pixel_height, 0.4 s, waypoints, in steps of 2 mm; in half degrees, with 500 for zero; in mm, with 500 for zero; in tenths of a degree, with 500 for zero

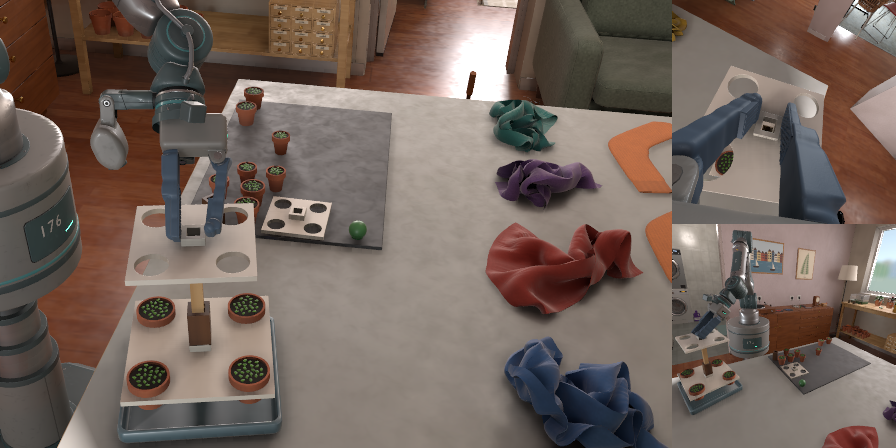R -165 550 759, 8 67 -73, -99 -1 -12, 29. Base. Camera 1679, 3 57 82, 100 -5 0

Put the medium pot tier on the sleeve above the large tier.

R182259541500500500488
